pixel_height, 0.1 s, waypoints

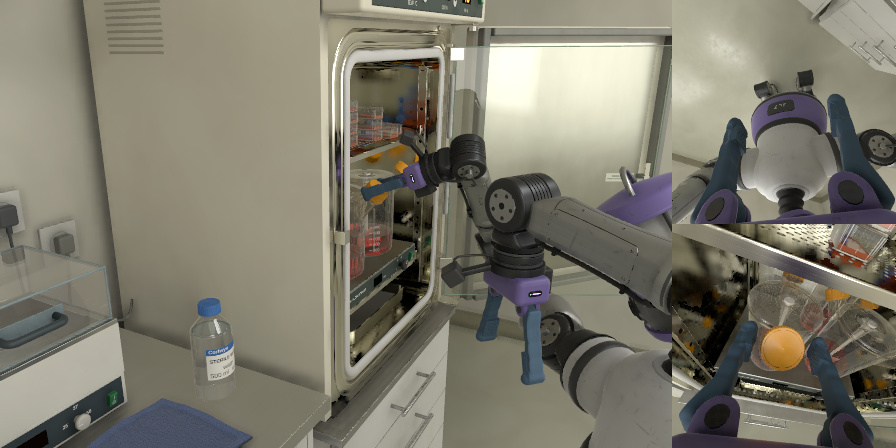R 85 294 1198, -80 40 44, 47 -3 88, 64. L 230 398 694, 0 100 0, -27 0 96, 100. Camera 607, 0 30 95, 100 1 0

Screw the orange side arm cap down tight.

R376188311505483472500 L507352209
